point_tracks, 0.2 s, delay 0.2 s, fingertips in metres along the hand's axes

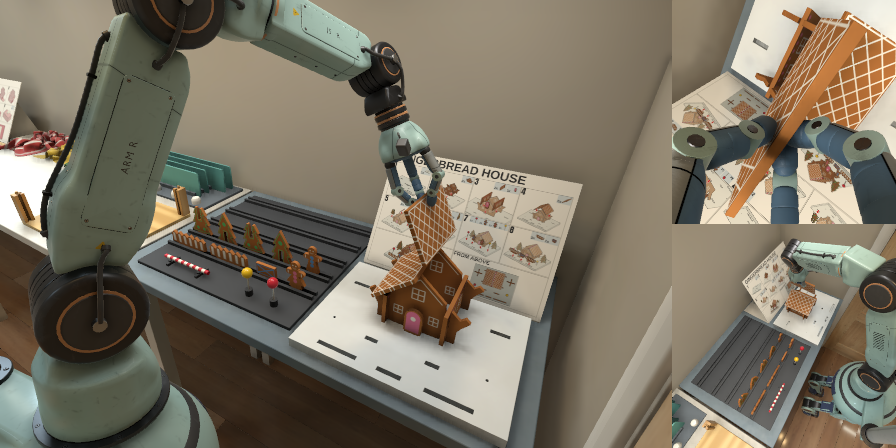R 165 -44 722, 39 90 20, -72 17 67, 4, tips 0 -14 146, 7 5 144, -6 5 144. Base. Camera 573, 1 -87 -49
0: (399.7, 139.9, 0.698)
1: (427.9, 198.6, 0.714)
2: (416.8, 201.2, 0.730)
3 thumb: (0.000, -0.014, 0.146)
4 index: (0.007, 0.005, 0.144)
5 middle: (-0.006, 0.005, 0.144)
base: (0.000, 0.000, 0.000)

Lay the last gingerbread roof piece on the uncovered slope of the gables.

0: (403.4, 142.7, 0.694)
1: (431.7, 201.3, 0.711)
2: (422.3, 203.7, 0.724)
3 thumb: (0.000, 0.006, 0.134)
4 index: (0.002, -0.009, 0.137)
5 middle: (-0.003, -0.009, 0.138)
